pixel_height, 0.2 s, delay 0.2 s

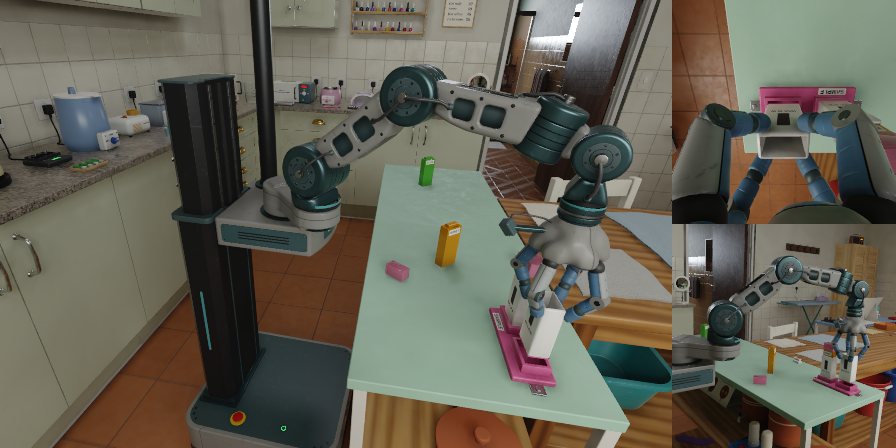R 377 389 513, 0 100 0, 82 0 58, 49, tips 0 -34 155, 34 0 156, 0 34 156, -34 0 156. Base. Camera 534, 1 44 90, 100 -3 0

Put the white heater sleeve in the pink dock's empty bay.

R547304139500500500485t500520491i467499483m500468484r532499484 B500500500
